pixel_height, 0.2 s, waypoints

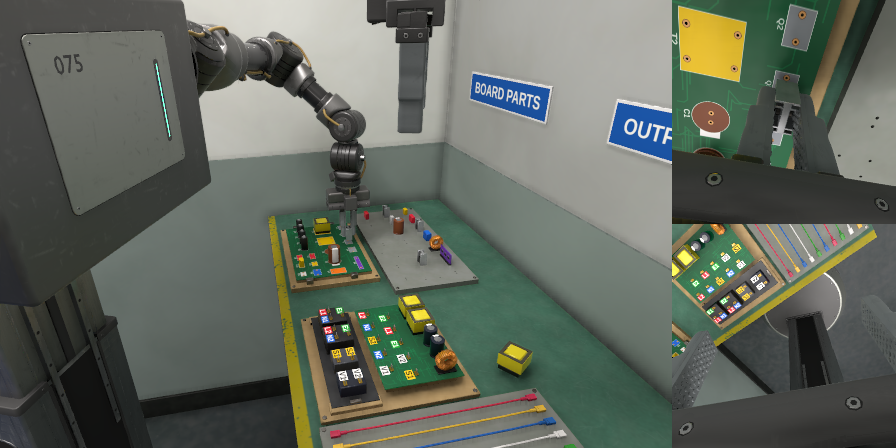R 75 76 440, 0 100 0, -20 0 -98, 110. L 19 514 1075, 0 100 0, 98 0 19, 15. Base. Camera 564, -1 42 91, 100 3 0

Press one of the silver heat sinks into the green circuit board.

R412106488 L347230048500500500485 B500500500
